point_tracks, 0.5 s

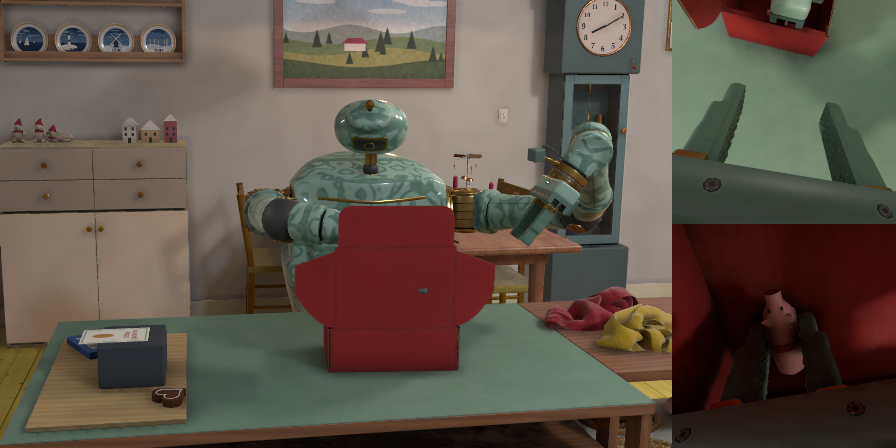R 164 234 1655, -1 99 17, -100 1 -9, 22. L 356 21 1638, -59 80 9, -8 -16 98, 56. Base. Camera 545, 1 -98 -18
0: (422.2, 283.9, 1.634)
1: (431.4, 344.4, 1.656)
2: (409.6, 344.8, 1.653)
10: (560.9, 183.2, 1.628)
11: (516.3, 230.4, 1.675)
12: (528.0, 237.4, 1.600)
base: (0.000, 0.000, 0.000)

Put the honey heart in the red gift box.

0: (422.2, 280.5, 1.632)
1: (434.4, 341.1, 1.655)
2: (406.4, 341.6, 1.650)
10: (560.9, 183.2, 1.627)
11: (516.3, 230.4, 1.675)
12: (528.0, 237.5, 1.600)
